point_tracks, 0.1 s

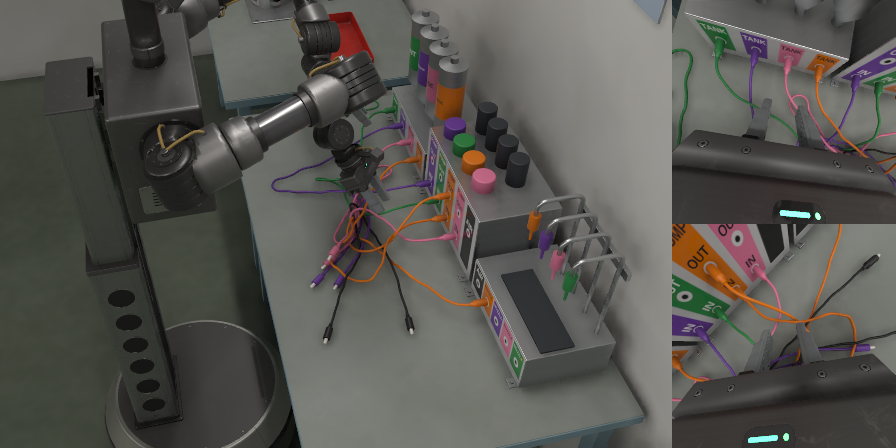R 107 -52 1859, 54 72 43, -35 66 -66, 34. L 74 -282 2076, 56 49 67, 23 68 -69, 34. Base. Camera 1420, -1 -71 -70
0: (353.4, 162.7, 1.807)
1: (384.2, 193.7, 1.877)
2: (377.0, 208.5, 1.841)
10: (337.5, 88.2, 1.996)
11: (365.6, 121.8, 2.058)
12: (360.4, 109.7, 2.095)
base: (0.000, 0.000, 0.000)

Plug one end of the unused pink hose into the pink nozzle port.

0: (349.3, 161.2, 1.817)
1: (378.8, 198.5, 1.872)
2: (365.6, 211.0, 1.841)
10: (337.7, 88.4, 1.995)
11: (365.9, 122.1, 2.057)
12: (360.6, 109.9, 2.094)
